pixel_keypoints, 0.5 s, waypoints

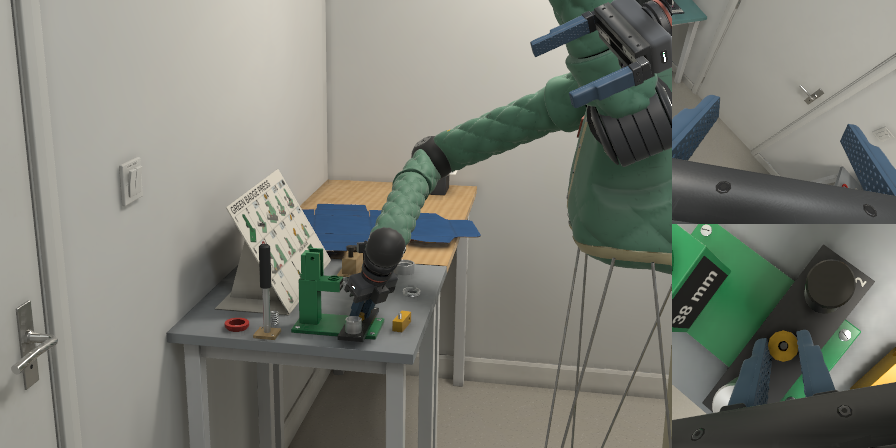R 56 208 2153, -25 75 61, 81 -18 56, 25. L 274 -188 1134, -91 41 7, -23 -64 74, 110. Base. Camera 842, -1 -96 -28

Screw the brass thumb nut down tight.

R522580495511632506535632494 L813207500701230500744311500 B500500501
